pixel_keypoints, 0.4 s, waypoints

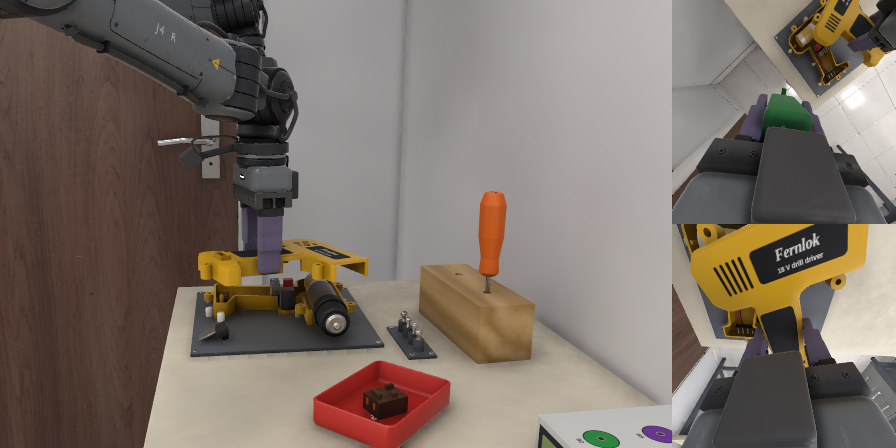R -98 44 831, -2 98 19, 43 18 -88, 50. L -119 -148 1037, 22 97 -3, -63 12 -76, 46. Base. Camera 297, 2 -98 -19

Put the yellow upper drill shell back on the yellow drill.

R428425587429541581426557590 L411258500414364504439363497 B500500500
